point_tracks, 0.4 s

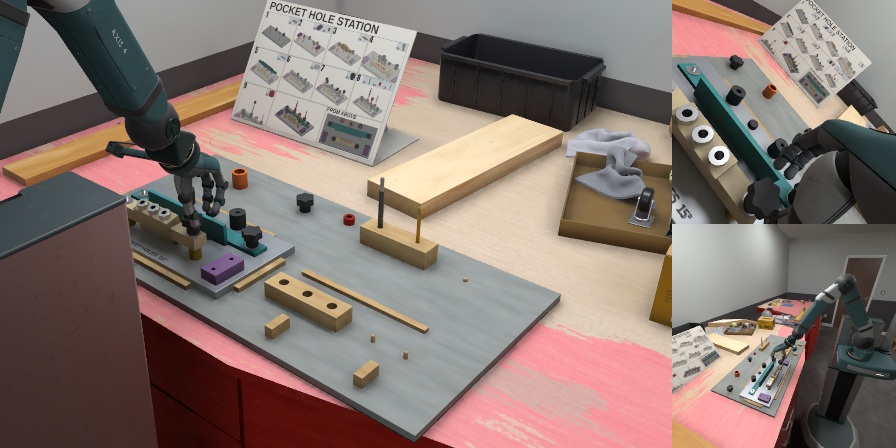R -225 -18 1359, -1 86 50, 46 -44 77, 41, tips 6 19 124, 24 75 125, 6 75 125. Base. Camera 779, 1 -87 -50
0: (194.4, 146.3, 1.298)
1: (189.0, 220.1, 1.335)
2: (210.4, 204.3, 1.382)
3: (0.006, 0.019, 0.124)
4: (0.024, 0.075, 0.125)
5: (0.006, 0.075, 0.125)
base: (0.000, 0.000, 0.000)

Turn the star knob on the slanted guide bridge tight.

0: (185.5, 141.4, 1.316)
1: (181.9, 213.9, 1.354)
2: (200.5, 199.2, 1.399)
3: (0.017, 0.014, 0.124)
4: (0.024, 0.076, 0.125)
base: (0.000, 0.000, 0.001)
